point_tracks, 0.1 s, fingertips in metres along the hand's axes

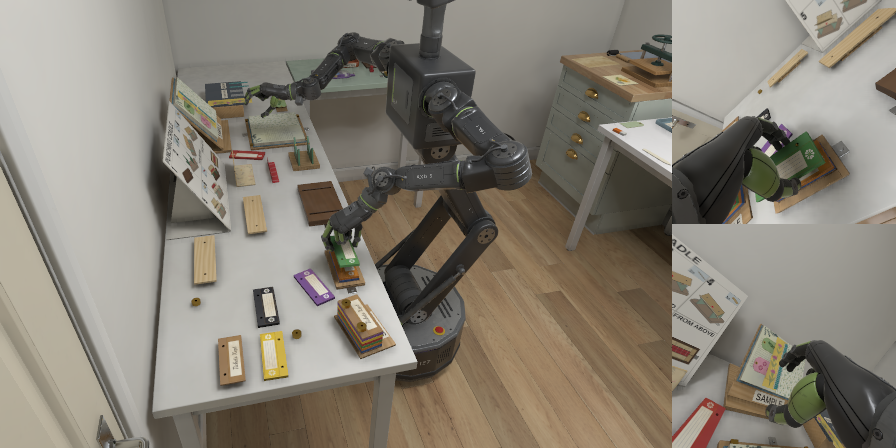R -300 -434 1848, -68 57 47, -73 -57 -37, 60, tips 15 10 124, 24 84 126, 7 84 125, -10 41 66, -21 39 60. L 18 55 1351, -3 83 56, 97 -10 20, 50, tips 15 -13 125, 24 -78 125, 6 -79 125, -10 -42 59, -21 -40 53. Base. Camera 927, 1 -80 -60
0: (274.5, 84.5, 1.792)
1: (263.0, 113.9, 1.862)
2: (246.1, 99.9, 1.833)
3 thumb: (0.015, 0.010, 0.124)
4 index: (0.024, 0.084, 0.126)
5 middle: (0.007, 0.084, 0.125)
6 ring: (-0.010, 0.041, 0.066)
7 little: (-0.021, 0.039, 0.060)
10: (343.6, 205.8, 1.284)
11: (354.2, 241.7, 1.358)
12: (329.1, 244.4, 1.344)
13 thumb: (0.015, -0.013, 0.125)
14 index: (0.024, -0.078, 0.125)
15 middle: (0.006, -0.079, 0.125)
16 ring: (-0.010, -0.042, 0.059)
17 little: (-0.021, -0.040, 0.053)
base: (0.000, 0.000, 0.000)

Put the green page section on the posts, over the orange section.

0: (274.6, 84.4, 1.792)
1: (263.1, 113.9, 1.862)
2: (246.2, 99.8, 1.833)
10: (345.7, 206.7, 1.289)
11: (352.1, 243.1, 1.361)
12: (332.4, 244.8, 1.349)
13 thumb: (0.015, -0.019, 0.125)
14 index: (0.023, -0.075, 0.126)
15 middle: (0.006, -0.076, 0.124)
16 ring: (-0.010, -0.042, 0.058)
17 little: (-0.021, -0.040, 0.054)
